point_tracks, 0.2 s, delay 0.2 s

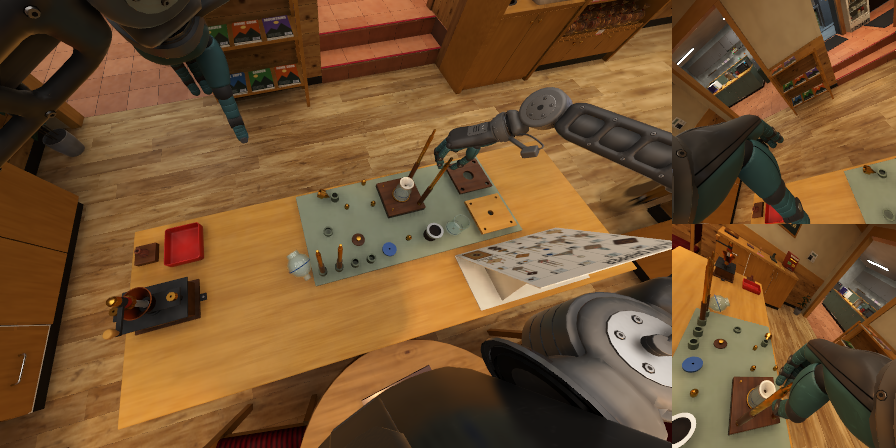R 320 -170 640, 0 40 92, -95 -29 13, 20, tips 15 29 124, 24 64 125, 7 64 125, -10 40 66. L -158 -168 321, 0 39 92, 52 79 -33, 96, tips 15 12 123, 21 -106 124, 4 -106 125, -13 -107 122. Head -31 67. Camera 794, 0 -39 -92
0: (470.2, 130.9, 0.530)
1: (454.2, 165.2, 0.637)
2: (440.1, 161.6, 0.642)
3: (0.015, 0.029, 0.124)
4: (0.024, 0.064, 0.125)
5: (0.007, 0.064, 0.125)
6: (-0.010, 0.040, 0.066)
10: (167.0, -5.3, 0.211)
11: (239.9, 132.2, 0.302)
12: (211.3, 82.3, 0.341)
13: (0.015, 0.012, 0.123)
14: (0.021, -0.106, 0.124)
15: (0.004, -0.106, 0.125)
16: (-0.013, -0.107, 0.122)
head: (-0.541, 1.171)

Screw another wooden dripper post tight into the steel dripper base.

0: (469.5, 130.7, 0.530)
1: (451.7, 160.1, 0.644)
2: (441.3, 166.2, 0.636)
10: (166.9, -5.5, 0.211)
11: (239.9, 132.1, 0.302)
12: (211.3, 82.2, 0.341)
